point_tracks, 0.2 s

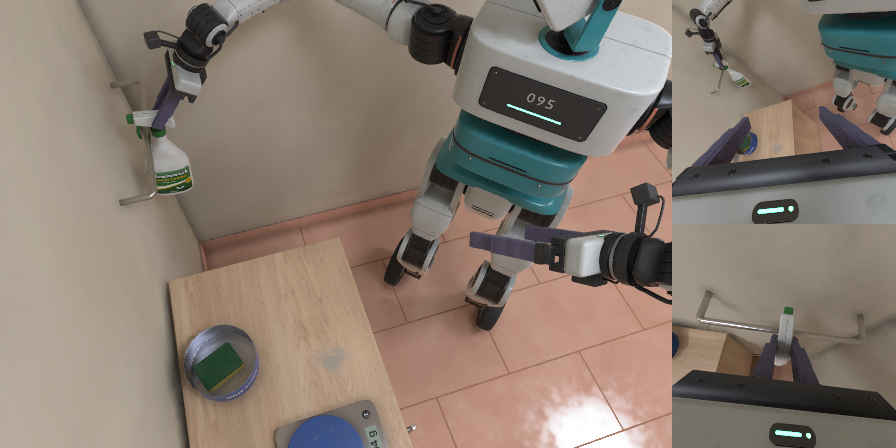R -399 -237 1054, -59 56 59, -29 -82 49, 24. L 278 20 768, -55 -13 83, 84 -7 54, 128. Camera 1089, 1 -52 -86
0: (177.8, 77.7, 0.983)
1: (158.0, 124.3, 1.043)
2: (156.0, 110.4, 1.065)
10: (577.0, 248.2, 0.668)
11: (533.2, 231.8, 0.808)
12: (474.8, 239.5, 0.728)

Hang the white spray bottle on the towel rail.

0: (180.5, 82.1, 0.992)
1: (158.8, 123.7, 1.057)
2: (157.8, 117.3, 1.066)
10: (577.6, 248.2, 0.668)
11: (533.7, 231.8, 0.808)
12: (475.3, 239.5, 0.728)
